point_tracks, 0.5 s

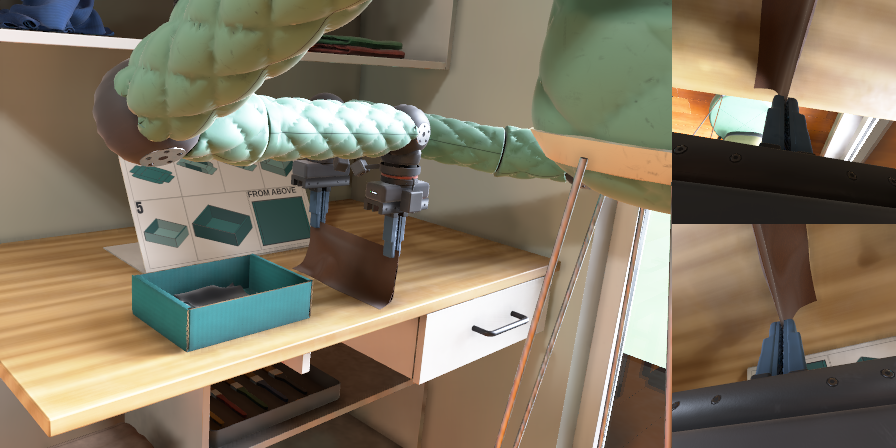R -36 -6 1315, -8 97 25, -77 10 -63, 2. L 98 45 1155, -8 97 25, 77 -10 63, 2. Base. Camera 1221, 7 -97 -25
0: (321.1, 160.4, 1.285)
1: (321.2, 219.3, 1.322)
2: (312.4, 220.4, 1.308)
10: (397.7, 181.5, 1.126)
11: (395.5, 247.8, 1.162)
12: (386.3, 249.4, 1.148)
base: (0.000, 0.000, 0.000)

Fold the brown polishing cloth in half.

0: (330.3, 173.0, 1.309)
1: (330.8, 230.4, 1.347)
2: (321.1, 231.8, 1.331)
10: (407.0, 195.6, 1.150)
11: (405.3, 260.0, 1.187)
12: (395.2, 261.9, 1.171)
